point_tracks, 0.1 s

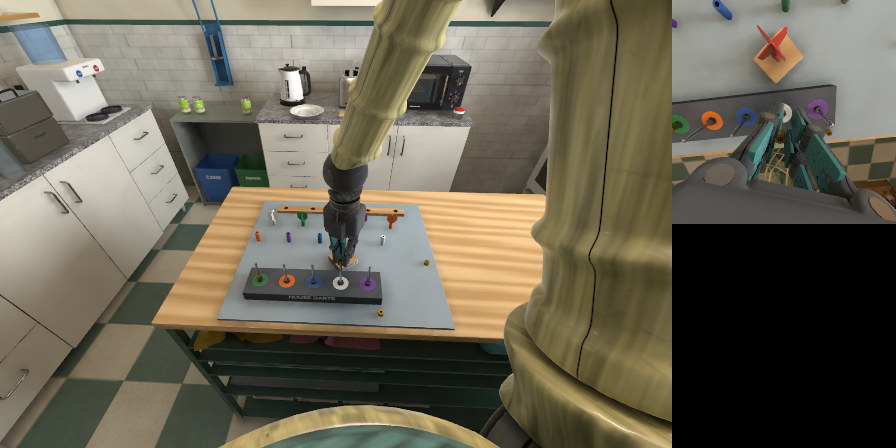R 19 72 674, 0 76 65, 90 28 -33, 13. Base. Head -23 41. Camera 635, 0 -75 -66
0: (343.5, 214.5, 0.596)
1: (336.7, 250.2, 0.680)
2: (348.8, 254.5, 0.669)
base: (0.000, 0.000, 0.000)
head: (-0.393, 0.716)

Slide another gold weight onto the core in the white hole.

0: (343.7, 217.9, 0.601)
1: (339.1, 253.7, 0.682)
2: (346.5, 256.3, 0.676)
